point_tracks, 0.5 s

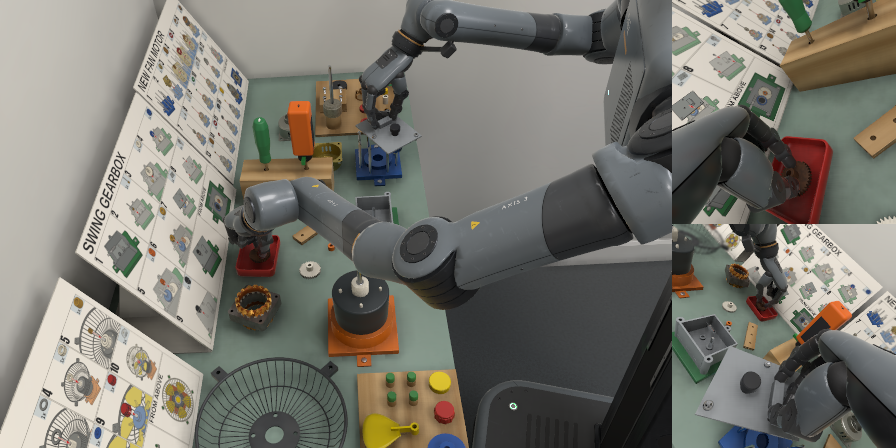R 98 -217 1314, 8 74 66, -92 30 -23, 12, tips 16 29 123, 26 70 125, 6 44 120, -14 43 57. L -151 45 1247, 6 71 70, 65 51 -56, 1, tips 17 -33 123, 24 -58 125, 6 -44 71, -13 -40 63. Base. Camera 933, -6 -71 -70
0: (381.8, 61.9, 1.234)
1: (390.6, 113.7, 1.317)
2: (376.5, 117.8, 1.310)
3: (0.016, 0.029, 0.123)
4: (0.026, 0.070, 0.125)
5: (0.006, 0.044, 0.120)
6: (-0.014, 0.043, 0.057)
10: (246.7, 200.9, 1.162)
11: (259.6, 249.6, 1.240)
12: (253.1, 243.8, 1.253)
13: (0.017, -0.033, 0.123)
14: (0.024, -0.058, 0.125)
15: (0.006, -0.044, 0.071)
16: (-0.013, -0.040, 0.063)
base: (0.000, 0.000, 0.000)

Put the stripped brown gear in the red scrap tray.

0: (381.8, 61.7, 1.234)
1: (388.1, 114.3, 1.315)
2: (379.1, 117.0, 1.311)
3: (0.021, 0.052, 0.116)
4: (0.024, 0.047, 0.118)
6: (-0.013, 0.043, 0.056)
10: (247.7, 205.2, 1.170)
11: (260.0, 253.2, 1.249)
12: (254.0, 247.7, 1.260)
13: (0.018, -0.037, 0.122)
14: (0.024, -0.053, 0.124)
15: (0.006, -0.044, 0.068)
16: (-0.013, -0.042, 0.060)
